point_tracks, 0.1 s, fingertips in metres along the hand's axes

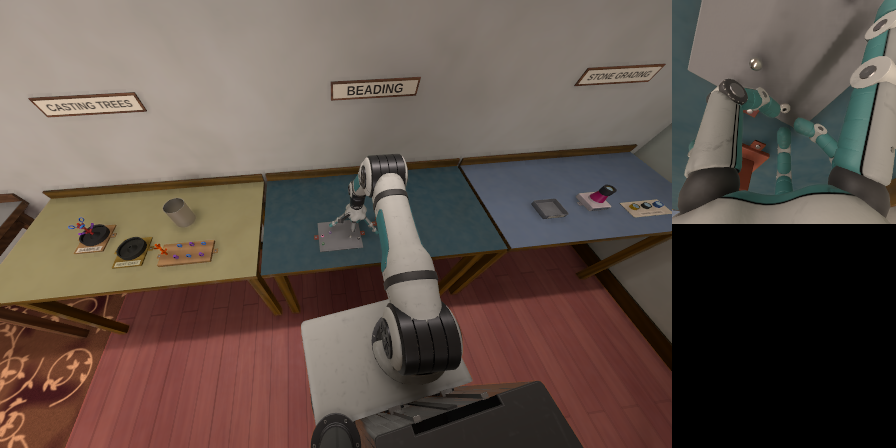R 92 2 1195, 0 58 81, 20 -80 57, 25, tips 0 -20 133, 112 -36 130, 12 16 132, -12 17 132, -113 -36 129. Camera 1799, 0 -58 -81
0: (355.0, 208.4, 1.097)
1: (352.6, 227.1, 1.182)
2: (354.0, 220.0, 1.208)
3 thumb: (0.000, -0.020, 0.133)
4 index: (0.112, -0.036, 0.130)
5 middle: (0.012, 0.016, 0.132)
6 ring: (-0.012, 0.017, 0.132)
7 little: (-0.113, -0.036, 0.129)

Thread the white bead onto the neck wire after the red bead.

0: (355.0, 209.0, 1.100)
1: (352.6, 227.6, 1.185)
2: (354.0, 220.5, 1.211)
3 thumb: (0.000, -0.020, 0.132)
4 index: (0.113, -0.037, 0.129)
5 middle: (0.013, 0.016, 0.132)
